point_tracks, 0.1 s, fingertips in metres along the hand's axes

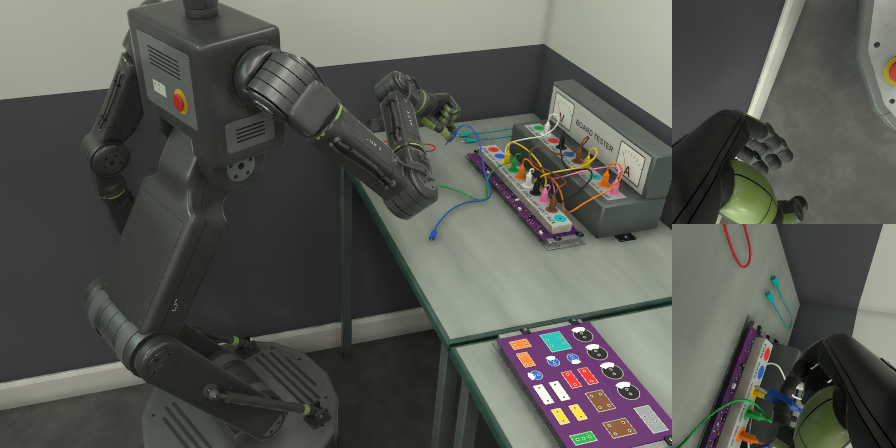R 284 -207 1642, 74 65 17, 22 -48 85, 1, tips 18 34 106, 18 56 108, 6 45 63, -10 43 56, -22 42 50. L -572 255 1845, -32 92 -21, 6 -20 -98, 36, tips 15 -21 124, 21 -72 126, 4 -73 125, -12 -73 122, -27 -75 109. Base. Camera 1668, -1 -83 -55
0: (418.3, 100.9, 1.621)
1: (454.6, 137.0, 1.633)
2: (455.3, 133.6, 1.651)
3 thumb: (0.018, 0.034, 0.106)
4 index: (0.018, 0.056, 0.108)
5 middle: (0.006, 0.045, 0.063)
6 ring: (-0.010, 0.043, 0.056)
7 little: (-0.022, 0.042, 0.050)
10: (136.9, 276.3, 1.870)
11: (117.2, 318.1, 1.818)
12: (122.3, 319.5, 1.873)
13 thumb: (0.015, -0.021, 0.124)
14 index: (0.021, -0.072, 0.126)
15 middle: (0.004, -0.073, 0.125)
16 ring: (-0.012, -0.073, 0.122)
17 little: (-0.027, -0.075, 0.109)
base: (0.000, 0.000, 0.000)

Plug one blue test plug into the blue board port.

0: (433.6, 97.8, 1.643)
1: (473.2, 129.5, 1.648)
2: (473.9, 126.2, 1.664)
3 thumb: (0.019, 0.044, 0.101)
4 index: (0.020, 0.047, 0.103)
10: (136.8, 276.4, 1.870)
11: (117.1, 318.2, 1.818)
12: (122.3, 319.5, 1.873)
13 thumb: (0.015, -0.021, 0.125)
17 little: (-0.027, -0.076, 0.110)
